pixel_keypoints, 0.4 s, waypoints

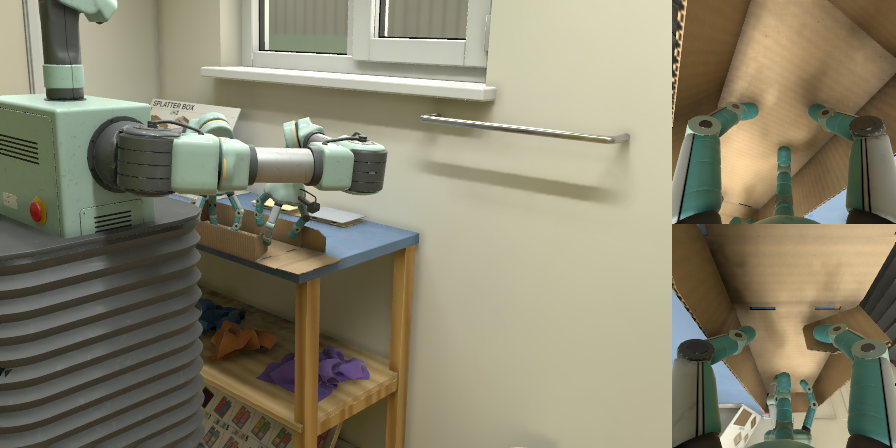R -142 17 1608, -28 85 45, -92 -10 -38, 74, tips 0 -45 146, 40 22 146, -38 22 146. L -295 10 1734, -3 97 25, -32 -24 92, 65, tips 0 40 147, 36 -20 147, -35 -20 146. Base. Camera 483, 2 -97 -26

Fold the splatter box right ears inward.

R429442500435513500399506501t500500500i497499500m500500500 L379441501378505504383519500t500503500i496498500m497497501 B500500500
